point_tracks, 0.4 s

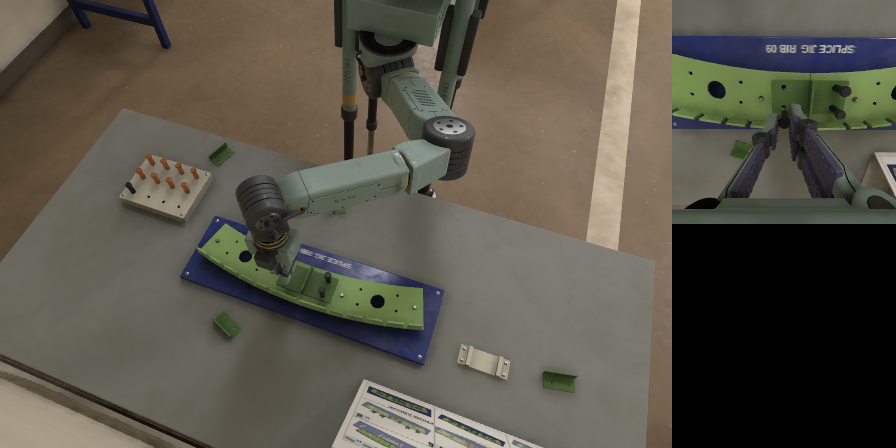R -107 91 939, 3 50 87, 94 29 -20, 13. Base. Camera 1823, -3 -50 -87
0: (272.7, 240.8, 0.835)
1: (274.0, 266.0, 0.942)
2: (288.9, 271.0, 0.936)
base: (0.000, 0.000, 0.000)

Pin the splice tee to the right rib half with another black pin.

0: (274.1, 243.0, 0.843)
1: (275.5, 267.5, 0.950)
2: (288.3, 272.0, 0.945)
